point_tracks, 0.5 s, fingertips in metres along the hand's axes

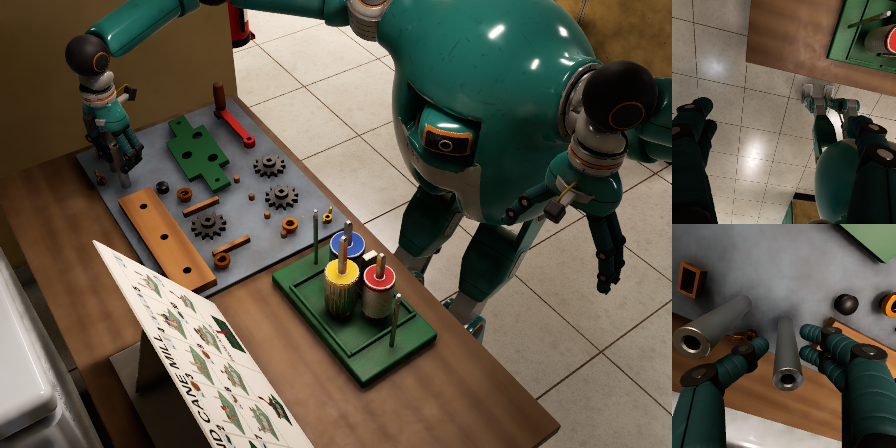R -432 -127 1278, -2 69 72, 90 33 -29, 28, tips 0 -23 145, 12 23 147, -12 22 147. L 289 29 838, -2 69 73, -70 -53 48, 126, tips 0 75 145, 12 -74 147, -12 -74 147. Base. Camera 928, 2 -69 -73
0: (102.7, 109.5, 1.192)
1: (107.5, 155.4, 1.285)
2: (127.1, 162.7, 1.271)
3 thumb: (0.000, -0.023, 0.145)
4 index: (0.012, 0.023, 0.147)
5 middle: (-0.012, 0.022, 0.147)
10: (585.0, 176.9, 0.751)
11: (510.7, 215.9, 0.873)
12: (608.2, 277.1, 0.802)
13 thumb: (0.000, 0.075, 0.145)
14 index: (0.012, -0.074, 0.147)
15 middle: (-0.012, -0.074, 0.147)
base: (0.000, 0.000, 0.000)

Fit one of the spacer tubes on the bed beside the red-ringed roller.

0: (103.2, 111.3, 1.195)
1: (108.3, 157.1, 1.288)
2: (127.3, 164.3, 1.275)
3 thumb: (0.000, -0.021, 0.145)
4 index: (0.012, 0.020, 0.147)
5 middle: (-0.012, 0.020, 0.147)
10: (585.1, 176.9, 0.751)
11: (510.7, 215.9, 0.873)
12: (608.3, 277.1, 0.802)
